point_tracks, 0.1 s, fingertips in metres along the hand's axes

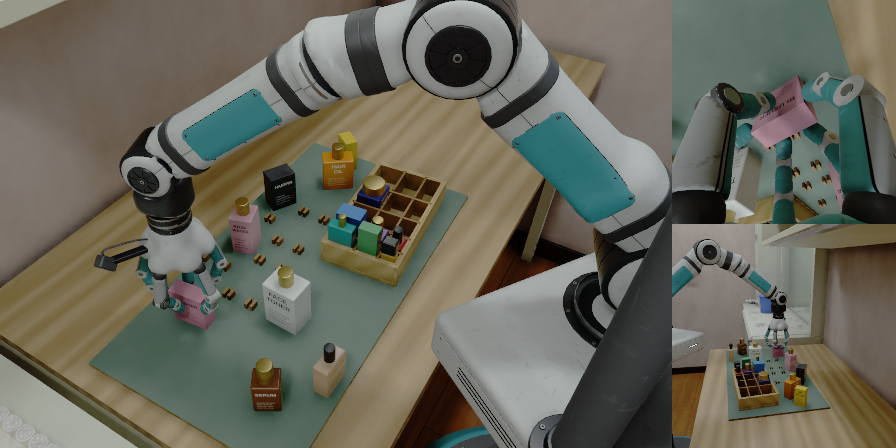R -227 105 924, -1 73 69, 40 -63 67, 39, tips 0 -26 147, 37 -11 147, 17 23 147, -16 22 147, -38 -12 147. Base. Camera 1545, 1 -73 -69
0: (173.8, 235.6, 0.842)
1: (176.7, 304.6, 0.905)
2: (198.2, 277.8, 0.944)
3 thumb: (0.000, -0.026, 0.147)
4 index: (0.037, -0.011, 0.147)
5 middle: (0.017, 0.023, 0.147)
6 ring: (-0.016, 0.022, 0.147)
7 little: (-0.038, -0.012, 0.147)
base: (0.000, 0.000, 0.000)

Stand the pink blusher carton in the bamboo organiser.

0: (173.8, 235.5, 0.842)
1: (178.3, 302.5, 0.907)
2: (196.7, 279.7, 0.941)
3 thumb: (0.000, -0.021, 0.147)
4 index: (0.036, -0.012, 0.147)
5 middle: (0.014, 0.019, 0.147)
6 ring: (-0.013, 0.018, 0.147)
7 little: (-0.037, -0.012, 0.146)
